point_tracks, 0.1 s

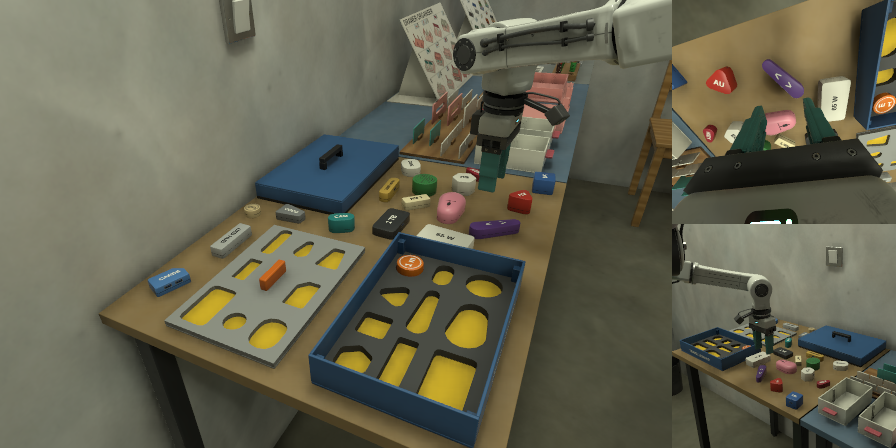R 280 -84 832, 3 85 52, -52 46 -72, 53. Base. Camera 488, -5 -85 -52
0: (501.6, 110.7, 0.770)
1: (496.9, 168.7, 0.858)
2: (485.4, 184.4, 0.806)
base: (0.000, 0.000, 0.000)

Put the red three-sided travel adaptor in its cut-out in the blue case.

0: (521.8, 107.5, 0.808)
1: (516.4, 163.2, 0.896)
2: (505.6, 177.9, 0.845)
